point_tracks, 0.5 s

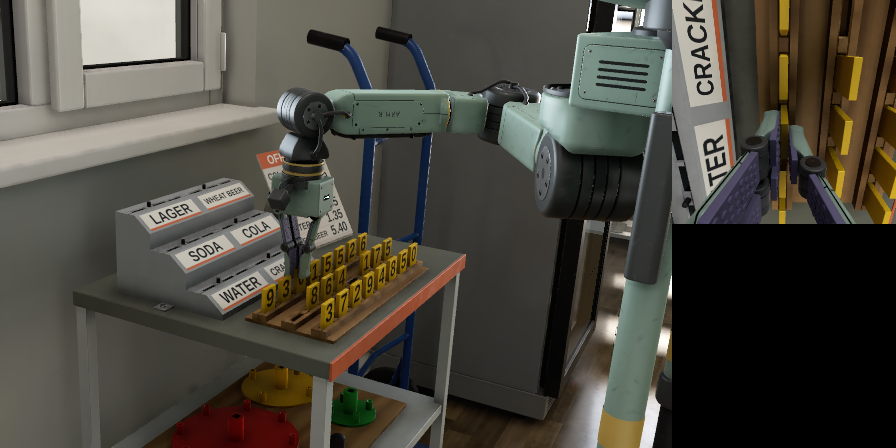R -58 68 1261, -5 96 28, 89 17 -43, 5. Base. Camera 485, 5 -96 -28
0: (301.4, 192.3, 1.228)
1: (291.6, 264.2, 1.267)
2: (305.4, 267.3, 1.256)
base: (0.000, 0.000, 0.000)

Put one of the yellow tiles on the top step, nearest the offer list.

0: (293.7, 131.4, 1.226)
1: (285.4, 205.4, 1.264)
2: (296.5, 207.5, 1.256)
